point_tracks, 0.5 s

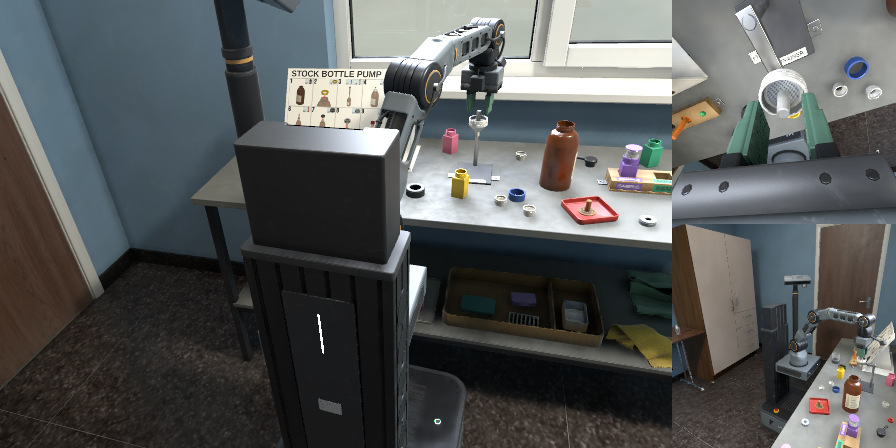R 381 -310 1304, 7 84 54, 86 22 -46, 34. Base. Camera 682, -7 -84 -54
0: (482.4, 60.5, 1.239)
1: (468.5, 105.3, 1.317)
2: (488.6, 107.6, 1.292)
base: (0.000, 0.000, 0.000)

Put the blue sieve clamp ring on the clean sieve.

0: (509.7, 57.7, 1.169)
1: (488.7, 104.2, 1.255)
2: (520.1, 108.6, 1.214)
